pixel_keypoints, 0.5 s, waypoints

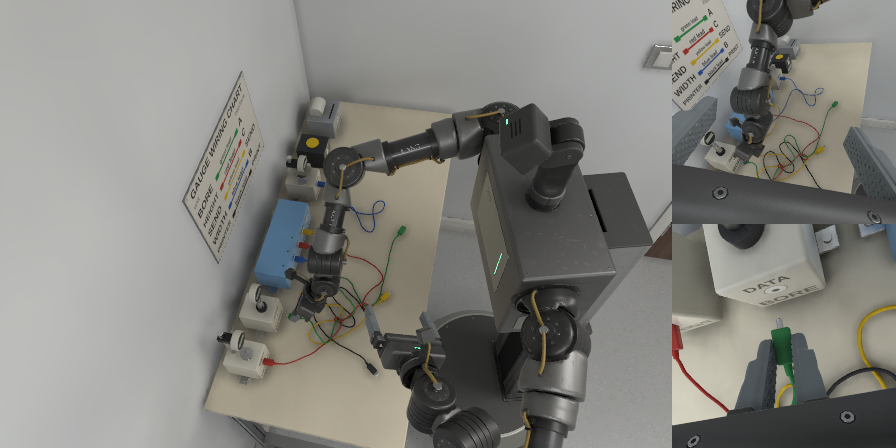R -116 261 1569, -44 57 69, 25 -67 70, 15. L 121 181 1076, -18 -57 80, 94 15 32, 110. Base. Camera 2345, -8 -53 -85

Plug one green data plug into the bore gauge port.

R474605507456639510458631503 L578705500 B500500500
